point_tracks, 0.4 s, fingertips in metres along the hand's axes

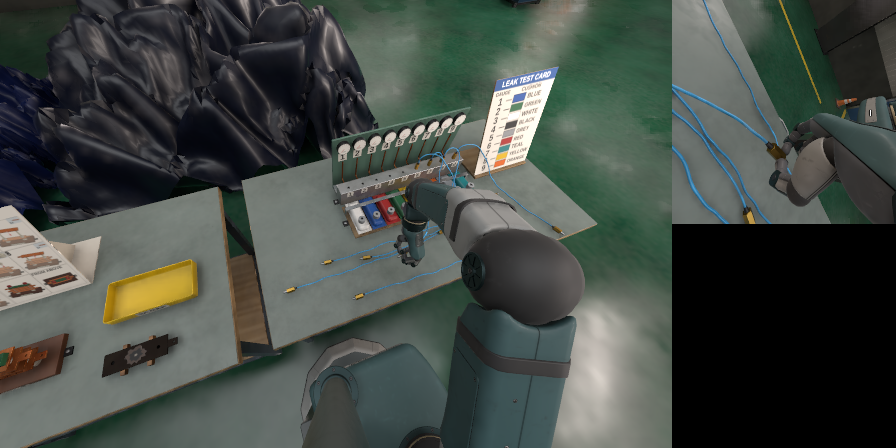R 201 100 724, -38 41 83, 44 87 -23, 0, tips 20 39 106, 21 62 109, 7 45 62. Base. Head 70 60. Camera 1565, 0 -50 -87
0: (423.5, 241.3, 0.624)
1: (395.6, 251.3, 0.726)
2: (398.7, 256.9, 0.721)
3 thumb: (0.020, 0.039, 0.106)
4 index: (0.021, 0.062, 0.109)
5 middle: (0.007, 0.045, 0.062)
base: (0.000, 0.000, 0.000)
head: (1.226, 1.046)

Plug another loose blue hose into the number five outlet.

0: (412.8, 252.1, 0.668)
1: (389.4, 264.1, 0.765)
2: (392.4, 269.4, 0.758)
3 thumb: (0.021, 0.048, 0.102)
4 index: (0.020, 0.053, 0.103)
5 middle: (0.007, 0.045, 0.063)
